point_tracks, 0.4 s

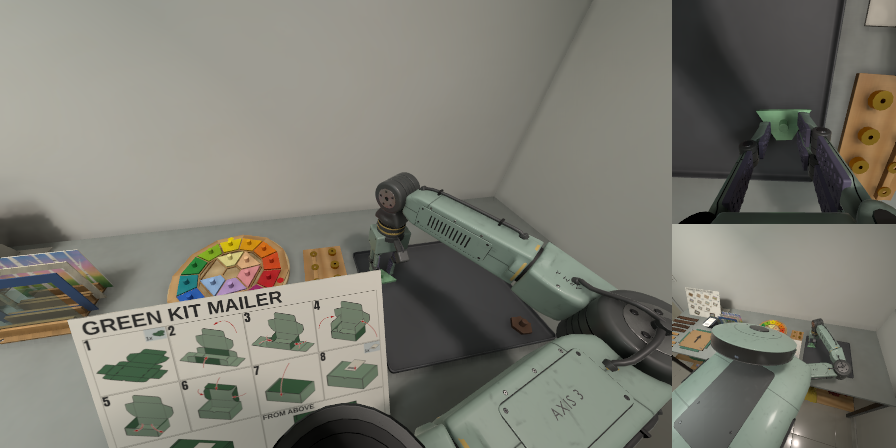R 127 124 645, 0 77 64, -98 14 -17, 34. Base. Camera 1354, 0 -77 -64
0: (387.9, 236.1, 0.568)
1: (390.8, 266.7, 0.650)
2: (372.2, 270.1, 0.640)
base: (0.000, 0.000, 0.000)

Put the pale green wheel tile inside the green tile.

0: (387.3, 239.7, 0.575)
1: (384.5, 270.6, 0.653)
2: (377.7, 271.9, 0.650)
